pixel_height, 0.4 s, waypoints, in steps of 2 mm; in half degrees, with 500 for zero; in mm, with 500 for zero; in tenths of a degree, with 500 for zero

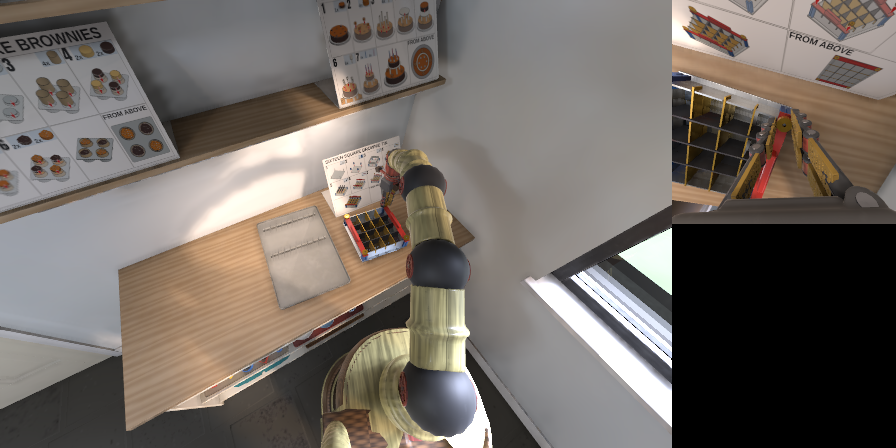R 246 962 782, 0 100 0, 74 0 67, 23. Base. Camera 1866, 0 83 56, 100 0 0

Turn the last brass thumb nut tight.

R384201452500562499515 B500500500
